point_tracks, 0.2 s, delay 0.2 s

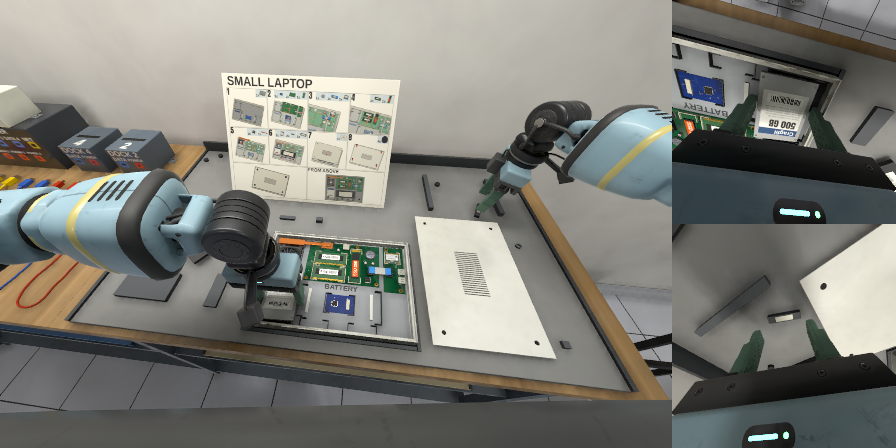R 377 -66 598, -13 59 80, -45 68 -58, 60. L -110 139 453, 6 65 76, -99 -5 12, 73. Base. Head -1 50. Camera 473, 0 -64 -77
0: (519.0, 159.3, 0.502)
1: (484.5, 187.9, 0.621)
2: (482.0, 207.4, 0.575)
10: (259.2, 262.6, 0.361)
11: (255.1, 292.9, 0.458)
12: (301.7, 297.1, 0.447)
base: (0.000, 0.000, 0.000)
head: (-0.016, 0.872)

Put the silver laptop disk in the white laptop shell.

0: (519.3, 159.4, 0.502)
1: (484.7, 187.9, 0.621)
2: (482.2, 207.4, 0.575)
10: (278.4, 262.6, 0.355)
11: (254.5, 289.1, 0.444)
12: (303.1, 298.0, 0.450)
head: (-0.017, 0.872)
